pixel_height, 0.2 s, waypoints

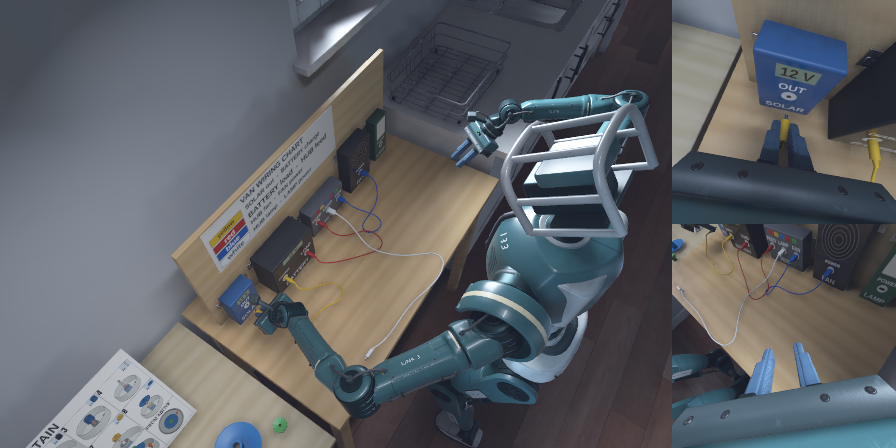R 308 1106 1018, -64 75 -18, -27 0 96, 28. L -308 1242 577, -56 73 38, 57 1 82, 12. Base. Camera 1314, -6 81 58, 100 7 0

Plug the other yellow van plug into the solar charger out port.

R457159208500501500500 L254308069500500500488 B500500500
